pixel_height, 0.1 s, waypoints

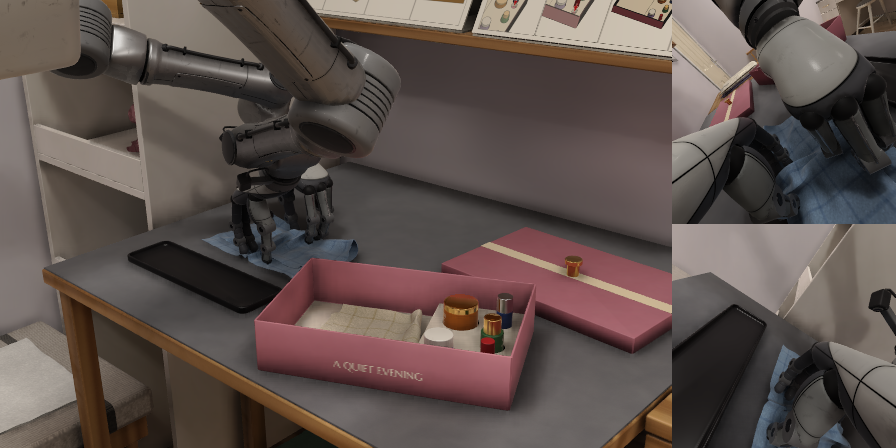R -150 578 1349, 0 100 1, -58 0 81, 36, tips 14 20 135, 26 73 136, 6 73 135, -11 44 72. L -71 578 1423, 1 100 -1, -69 1 72, 30, tips 14 -26 134, 26 -73 136, 7 -72 135, -11 -43 71. Base. Camera 595, -1 37 93, 100 3 0

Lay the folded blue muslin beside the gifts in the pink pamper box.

R254250013500501501482t502512500i500494500m500493500r500500499 L303231014500498500484t502490500i500506500m500505500r500500499 B500500500
